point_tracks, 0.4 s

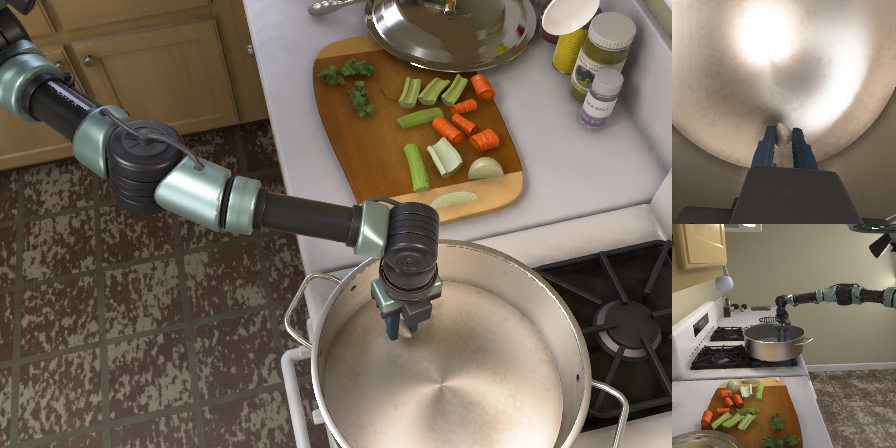R 92 144 963, 4 54 84, -93 34 -17, 18. Camera 971, -4 -54 -84
0: (405.4, 287.4, 0.862)
1: (413.5, 321.9, 0.966)
2: (388.7, 331.8, 0.960)

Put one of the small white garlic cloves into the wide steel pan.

0: (405.1, 294.8, 0.880)
1: (420.2, 325.2, 0.987)
2: (381.8, 340.6, 0.976)
